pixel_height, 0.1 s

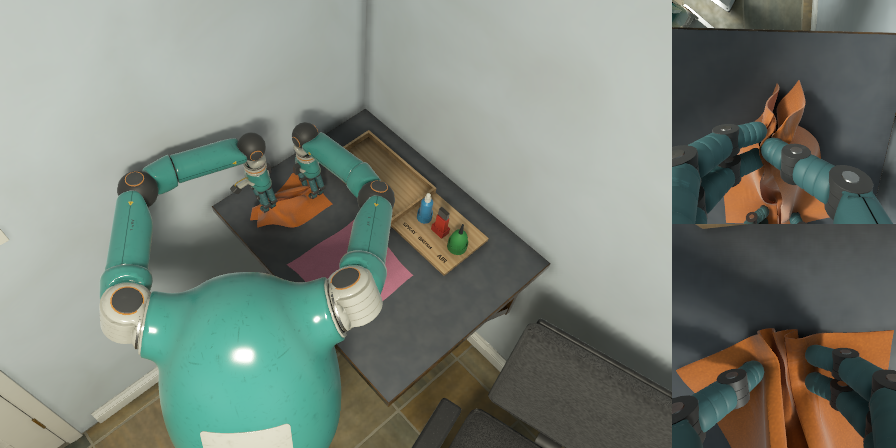R -107 1532 1150, 0 100 0, 61 0 -79, 31, tips 0 -24 146, 12 24 146, -12 24 147. L -235 1454 1046, 0 100 0, -62 0 79, 0, tips 0 -7 141, 12 -21 145, -12 -21 146. Base. Camera 1550, -1 83 55, 100 2 0

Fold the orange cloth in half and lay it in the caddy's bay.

R308187016500500500490t500506499i500495500m500495500 L261200095500500500501t500489493i500511496m500515494 B500500500
